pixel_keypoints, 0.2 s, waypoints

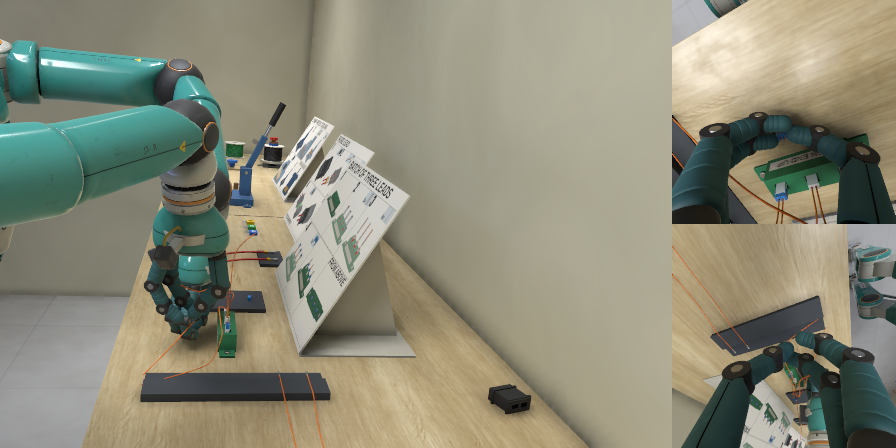R -175 108 833, -4 89 46, -99 -10 11, 0, tips 0 2 144, 12 20 145, -12 5 147. L -232 175 1055, -15 97 19, 25 -14 96, 1, tips 0 11 129, 12 -1 128, -12 -13 131. Base. Camera 435, 9 -97 -22

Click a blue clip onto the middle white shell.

R355500500370628500351625500t500505497i500500500m500491496 L363555498357661496352666500t500494496i500500500m500509495 B500500500
